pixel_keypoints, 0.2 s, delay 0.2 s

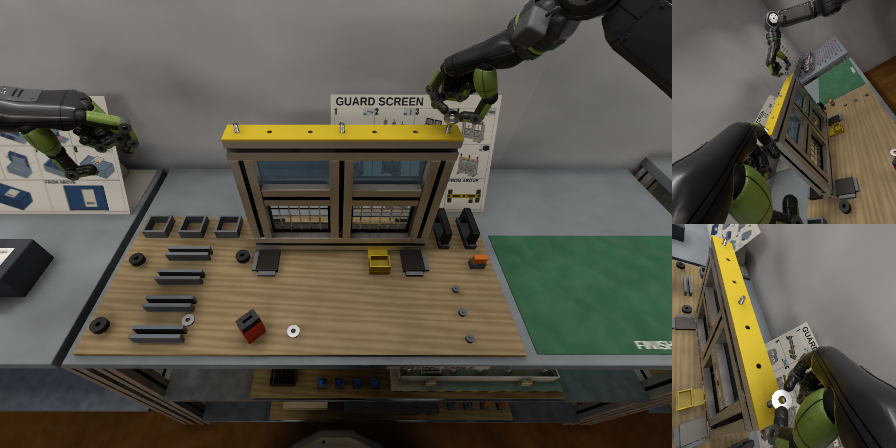R 193 -176 514, 0 66 75, -71 -53 46, 10, tips 17 29 107, 18 64 108, 7 44 66, -10 42 59, -21 40 53. L -321 -87 452, 32 53 79, -88 47 5, 29, tips 16 -16 107, 16 -77 107, 6 -44 74, -10 -40 66, -21 -39 60. Base. Head 0 49. Camera 626, 0 -66 -75

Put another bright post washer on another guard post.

R639222500619345505609339496t500503499i500496499m500500500r500500501l501500502 L212327523282436519306415525t500495500i500505500m500500500r500500501l500500500 B500500500
